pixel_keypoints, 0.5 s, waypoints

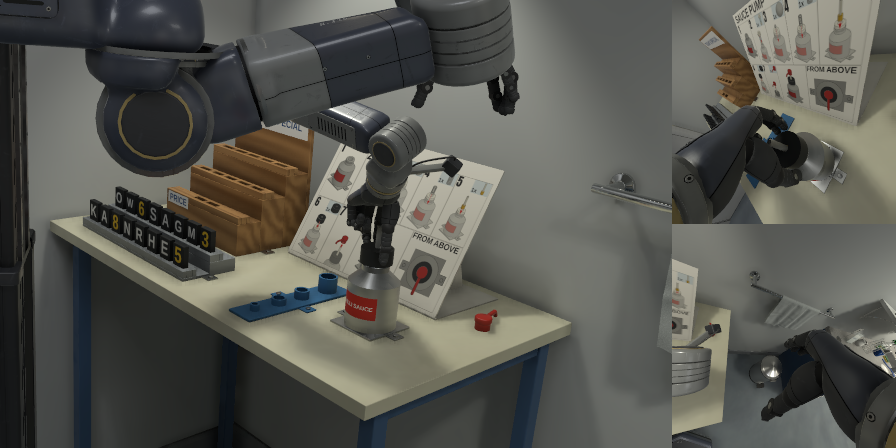R 168 -166 1135, -9 95 28, 97 2 23, 96, tips 15 -12 123, 21 106 124, 4 106 125, -13 107 122, -28 104 102. L 72 42 1436, -7 95 29, 18 30 -94, 67, tips 15 -6 124, 24 -88 125, 6 -88 125, -10 -40 66, -21 -39 60. Base. Camera 589, 8 -95 -29

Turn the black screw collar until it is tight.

R634181500 L548433499557546505525523493t500500500i500499500m500499500r500500500l500500500 B500500500
